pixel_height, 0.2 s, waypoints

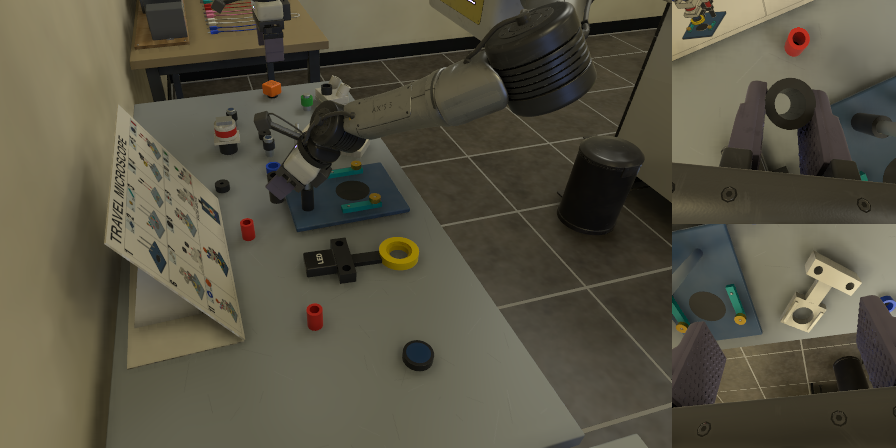R -148 398 1100, 0 100 0, -27 0 96, 94. L -106 524 753, -62 76 18, 28 0 96, 25. Base. Camera 694, 0 64 77, 100 1 0

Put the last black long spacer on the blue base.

R269046296 L284154205500494500494
